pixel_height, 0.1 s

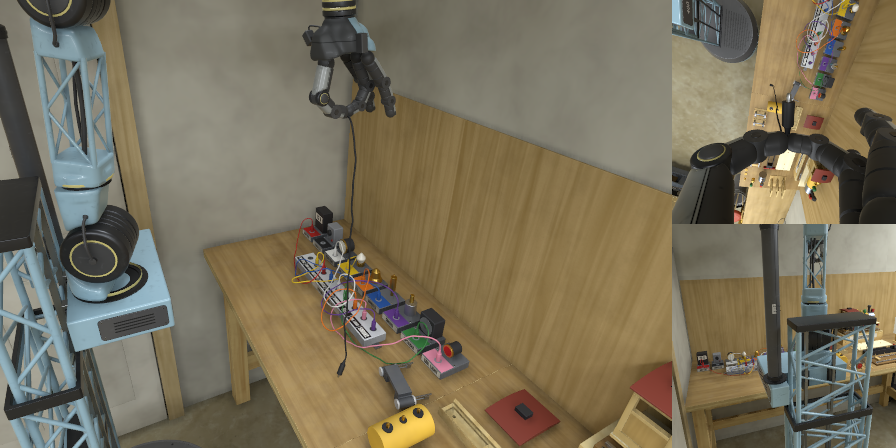R 27 225 864, 11 99 2, 77 -9 63, 0, tips 0 -7 158, 30 94 176, 0 12 160, -30 95 176. Base. Camera 973, 2 47 88, 100 -5 0

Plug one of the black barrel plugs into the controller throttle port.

R333127723499515509501t500523481i500501500m500464471r500500500
